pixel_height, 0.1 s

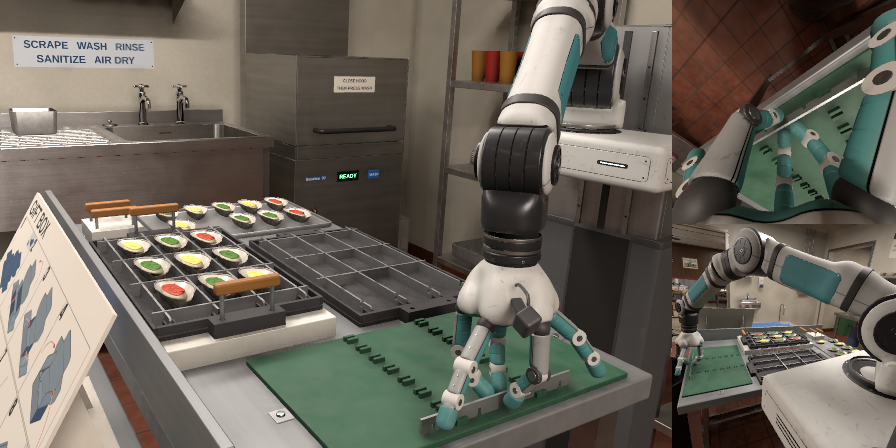R 194 355 628, 3 100 -4, -51 5 86, 15, tips 0 -14 147, 111 -36 129, 9 13 146, -9 13 147, -111 -36 130. Base. Camera 377, 1 26 96, 100 -3 0

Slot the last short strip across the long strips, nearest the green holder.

R500396014500500500501t500500500i500500500m500499500r500500500l499500499
